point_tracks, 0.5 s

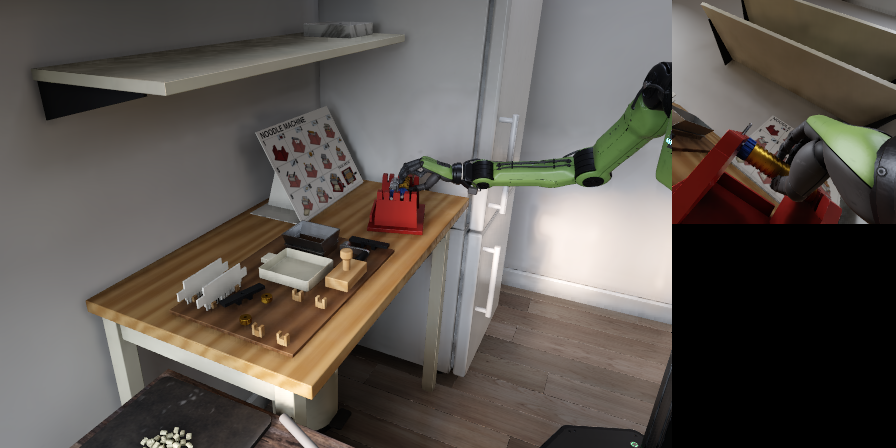R 209 -118 1554, -77 50 39, -61 -75 -24, 22, tips 15 28 124, 24 65 125, 5 65 125, -10 43 55. Base. Camera 1467, 0 -91 -41
0: (439.6, 161.2, 1.507)
1: (409.4, 188.7, 1.559)
2: (401.3, 178.0, 1.549)
3: (0.015, 0.028, 0.124)
4: (0.024, 0.065, 0.125)
5: (0.005, 0.065, 0.125)
6: (-0.010, 0.043, 0.055)
base: (0.000, 0.000, 0.000)

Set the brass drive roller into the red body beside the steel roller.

0: (439.3, 164.1, 1.510)
1: (407.7, 189.5, 1.561)
2: (402.5, 182.7, 1.554)
3: (0.017, 0.063, 0.108)
4: (0.022, 0.050, 0.120)
5: (0.006, 0.050, 0.118)
